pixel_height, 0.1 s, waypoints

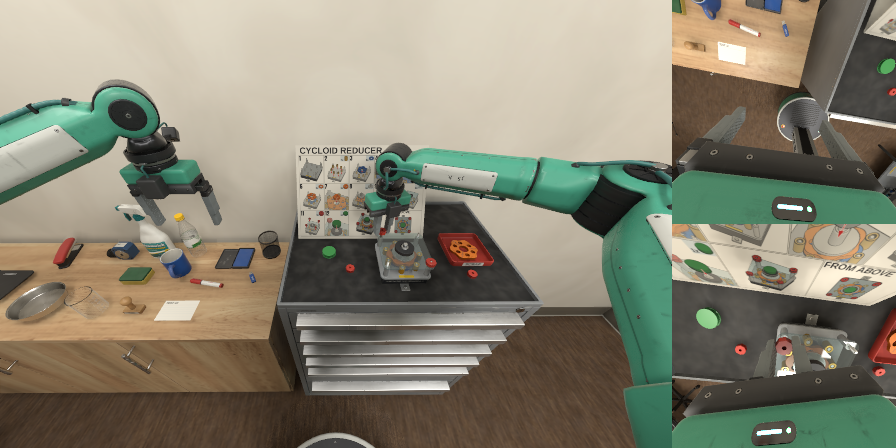R 134 433 487, -1 100 0, 95 1 30, 23. L -310 294 366, 0 100 0, 100 0 1, 110. Base. Camera 531, 0 65 76, 100 0 0

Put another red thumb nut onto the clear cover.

R381230091500501500489 L187217237500500500500 B500500500
